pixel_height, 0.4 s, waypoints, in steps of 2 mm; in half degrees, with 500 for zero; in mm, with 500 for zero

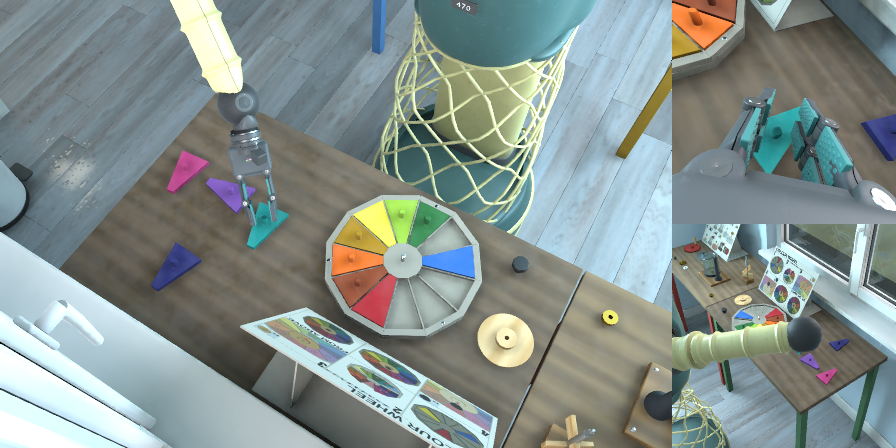R -197 1117 637, 16 67 -72, -98 0 -21, 31. Camera 1977, -3 88 48, 100 4 0

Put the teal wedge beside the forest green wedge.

R262215422500500500499
